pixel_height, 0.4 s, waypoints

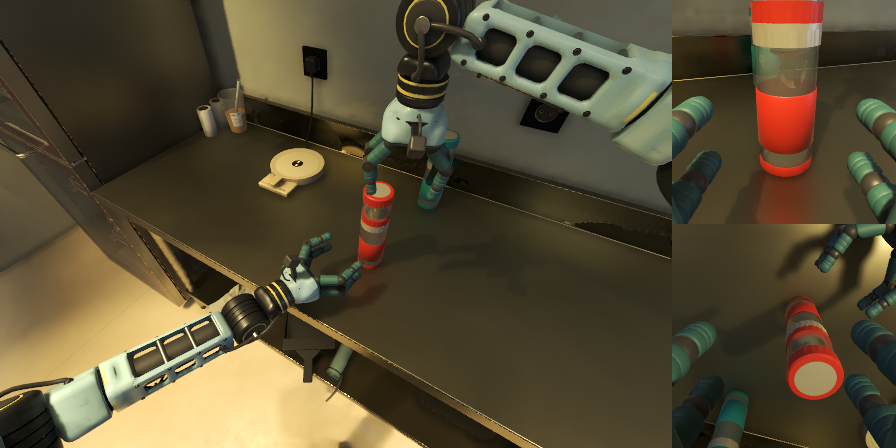R 104 295 374, 0 100 0, -99 0 16, 76, tips 19 -46 131, 19 46 131, -19 46 131, -19 -46 131. L 9 503 387, 78 0 63, 63 0 -78, 80, tips 18 49 131, 19 -48 131, -19 -48 131, -19 49 130. Base. Camera 589, 0 72 69, 100 0 0

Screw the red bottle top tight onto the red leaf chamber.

done
